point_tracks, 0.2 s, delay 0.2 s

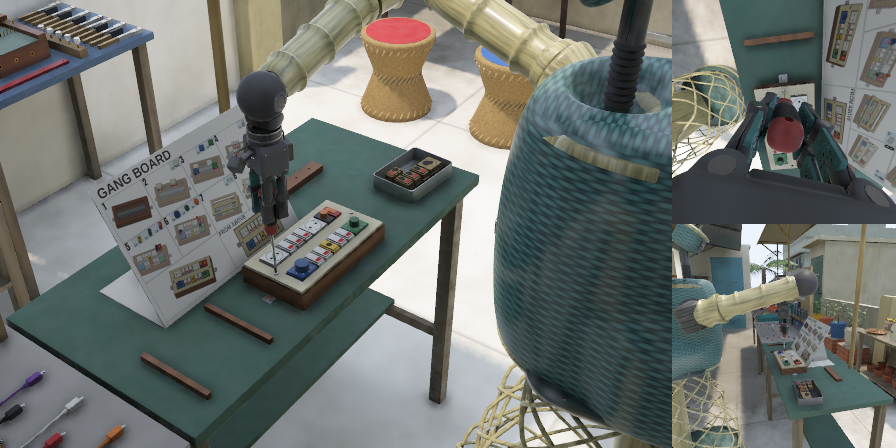R -125 -33 1566, 1 81 58, -51 -49 70, 30. Base. Camera 1905, -2 -81 -59
0: (264.8, 150.5, 1.497)
1: (275.0, 211.9, 1.549)
2: (262.8, 199.1, 1.584)
base: (0.000, 0.000, 0.000)

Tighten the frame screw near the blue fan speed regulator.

0: (264.5, 151.6, 1.500)
1: (268.9, 209.4, 1.561)
2: (268.1, 203.5, 1.577)
